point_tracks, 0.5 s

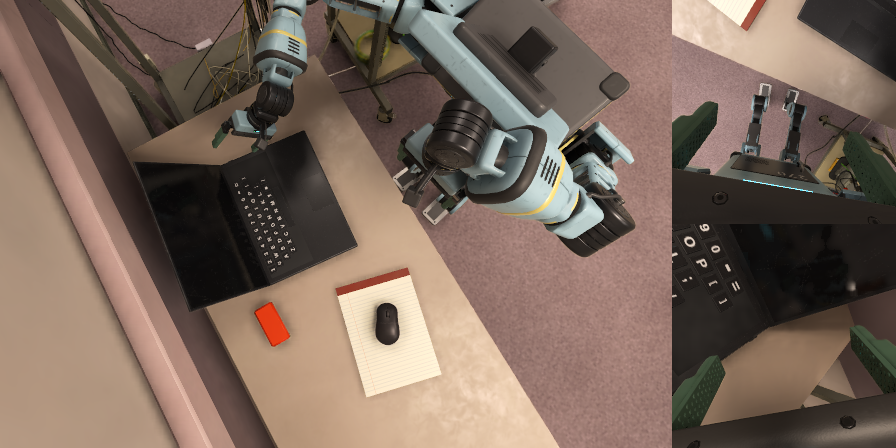R -275 -217 1126, -62 40 68, -73 3 -68, 110. L 163 -84 749, 0 17 99, -65 -75 13, 110. Camera 1225, 0 -17 -98
0: (256.3, 119.2, 1.045)
1: (255.4, 146.4, 1.170)
2: (213.2, 141.8, 1.081)
10: (441.1, 155.4, 0.631)
11: (400.5, 151.6, 0.757)
12: (448.5, 203.8, 0.740)

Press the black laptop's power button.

done
